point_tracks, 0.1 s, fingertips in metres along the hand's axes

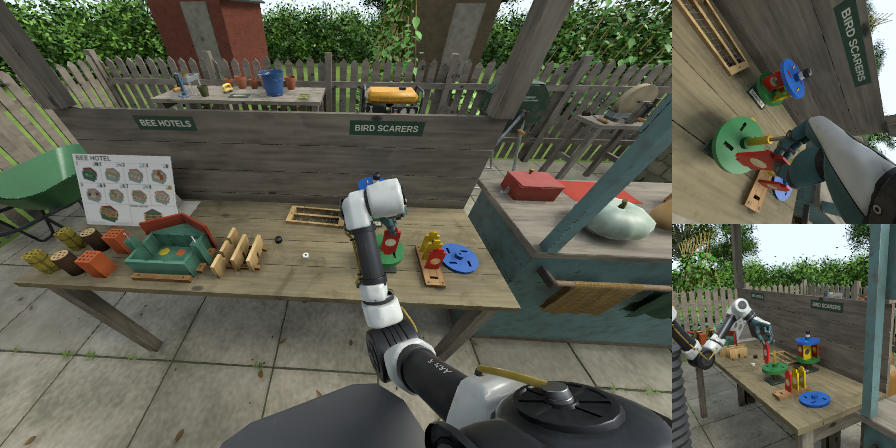R 169 15 670, 37 69 62, 5 -68 73, 4, tips 15 36 124, 24 55 125, 6 55 125, -10 43 56, -22 41 51. Base. Camera 689, 0 -73 -68
0: (381.9, 197.2, 0.596)
1: (392.1, 230.7, 0.661)
2: (391.0, 225.2, 0.678)
3 thumb: (0.015, 0.036, 0.124)
4 index: (0.024, 0.055, 0.125)
5 middle: (0.006, 0.055, 0.125)
6 ring: (-0.010, 0.043, 0.056)
7 little: (-0.022, 0.041, 0.051)
base: (0.000, 0.000, 0.000)

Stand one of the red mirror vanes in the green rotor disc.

0: (370.1, 195.7, 0.614)
1: (381.4, 227.9, 0.681)
2: (380.7, 223.4, 0.696)
3 thumb: (0.016, 0.047, 0.121)
4 index: (0.023, 0.050, 0.124)
5 middle: (0.006, 0.049, 0.123)
6 ring: (-0.010, 0.042, 0.056)
7 little: (-0.021, 0.041, 0.052)
